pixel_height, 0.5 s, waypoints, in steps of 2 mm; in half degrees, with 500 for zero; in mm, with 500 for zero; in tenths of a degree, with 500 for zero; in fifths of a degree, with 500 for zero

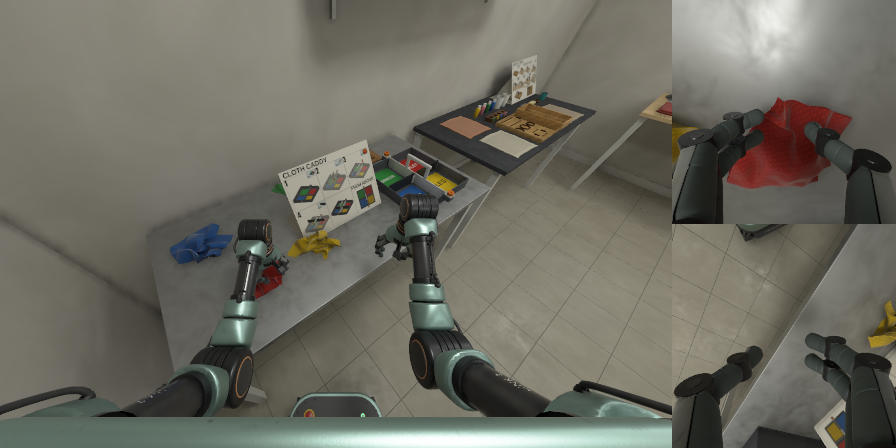R 180 615 408, -9 99 9, -93 -11 34, 42, tips 0 -30 145, 12 29 147, -12 29 147. L -213 696 376, 0 100 0, -70 0 -72, 40, tips 0 29 146, 12 -28 147, -12 -28 147. Base. Head 0 49. Camera 1552, 0 75 66, 100 0 0

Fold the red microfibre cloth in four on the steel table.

R390253468500500500499t500500500i500500500m500500500 L273275422500502500480t500486497i500511498m500511498 B500500500 E497502
